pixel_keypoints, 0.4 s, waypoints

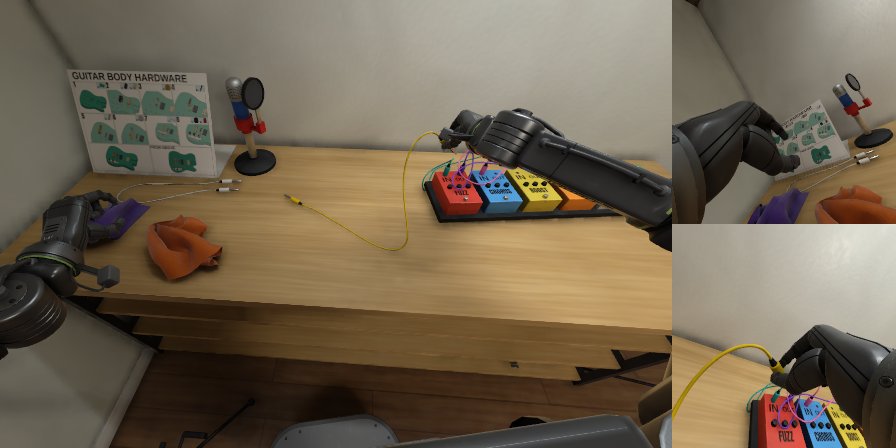R 249 -185 594, -17 20 97, 30 -92 24, 2, tips 13 29 104, 13 49 105, 6 37 53, -9 36 47, -18 35 43. L -394 -23 472, -3 -18 98, 22 96 18, 15, tips 13 -20 105, 13 -59 105, 6 -37 62, -8 -34 55, -18 -33 50. Base. Head -6 49. Camera 556, 0 -65 -76

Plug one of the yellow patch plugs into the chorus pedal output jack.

R719325580660361559663355557t503522490i505477489m500500501r500499500l500500500 L209497500t500500500i500499500m500500500r500500500l500500500 B500500500 E499500
